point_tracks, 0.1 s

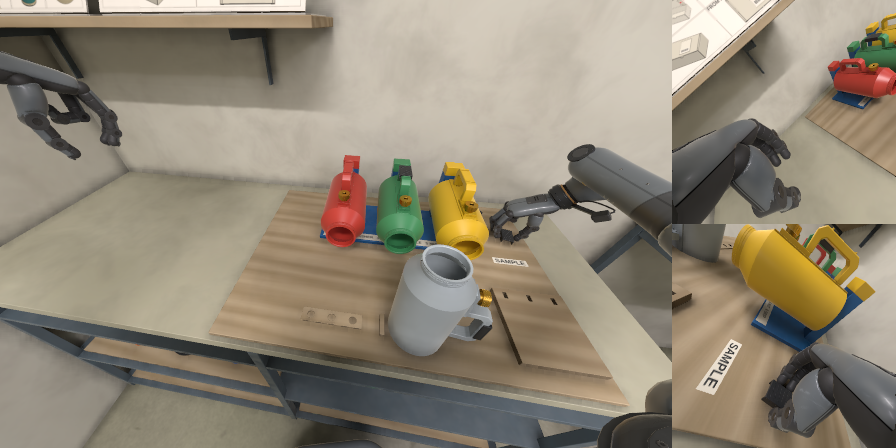R 497 30 662, 0 75 66, -92 -26 30, 32, tips 16 23 124, 26 72 124, 6 71 125, -13 40 67. L -405 -134 378, 0 75 66, -34 62 -71, 39, tips 17 -19 123, 26 -74 124, 6 -75 124, -13 -40 67. Base. Head -5 41. Camera 488, 0 -75 -66
0: (530.0, 199.3, 0.583)
1: (517.3, 235.9, 0.654)
2: (496.6, 230.9, 0.670)
3: (0.016, 0.023, 0.124)
4: (0.026, 0.072, 0.124)
5: (0.006, 0.071, 0.125)
6: (-0.013, 0.040, 0.067)
10: (24.1, 51.3, 0.299)
11: (68.4, 148.9, 0.357)
12: (108.0, 135.6, 0.399)
13: (0.017, -0.019, 0.123)
14: (0.026, -0.074, 0.124)
15: (0.006, -0.075, 0.124)
16: (-0.013, -0.040, 0.067)
base: (0.000, 0.000, 0.000)
head: (-0.086, 0.721)

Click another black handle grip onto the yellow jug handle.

0: (529.9, 199.3, 0.583)
1: (515.7, 235.5, 0.655)
2: (498.1, 231.3, 0.669)
3: (0.016, 0.027, 0.124)
4: (0.026, 0.068, 0.124)
5: (0.006, 0.066, 0.125)
10: (24.2, 51.3, 0.299)
11: (68.4, 149.0, 0.357)
12: (108.1, 135.6, 0.399)
13: (0.016, -0.019, 0.123)
15: (0.006, -0.074, 0.124)
16: (-0.013, -0.040, 0.066)
head: (-0.085, 0.721)
